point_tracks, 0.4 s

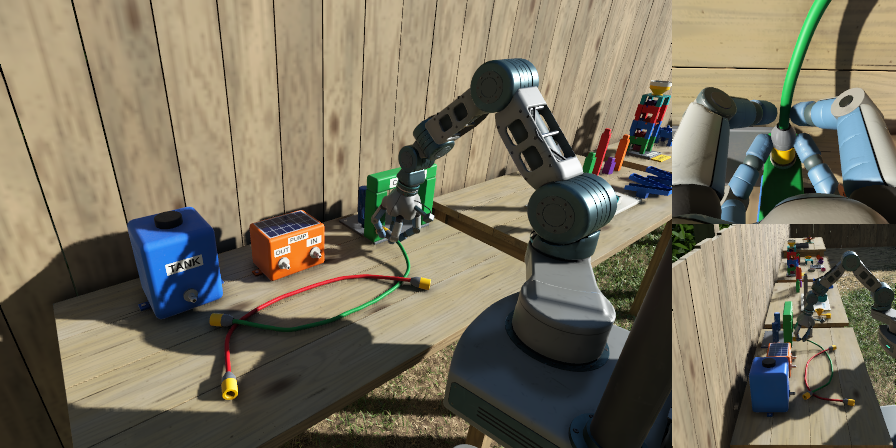R 164 33 1203, -15 77 62, -97 -22 4, 31, tips 0 -22 154, 21 0 154, 0 27 157, -29 0 157. Base. Camera 630, 1 -89 -45
0: (401.7, 201.2, 1.129)
1: (399.9, 236.2, 1.202)
2: (382.9, 232.3, 1.204)
3: (0.000, -0.022, 0.154)
4: (0.021, 0.000, 0.154)
5: (0.000, 0.027, 0.157)
6: (-0.029, 0.000, 0.157)
base: (0.000, 0.000, 0.000)

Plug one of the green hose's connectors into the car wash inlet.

0: (402.3, 200.7, 1.127)
1: (406.1, 237.1, 1.200)
2: (377.7, 230.6, 1.203)
3: (0.000, -0.042, 0.157)
4: (0.041, 0.000, 0.158)
5: (0.000, 0.042, 0.157)
6: (-0.041, 0.000, 0.157)
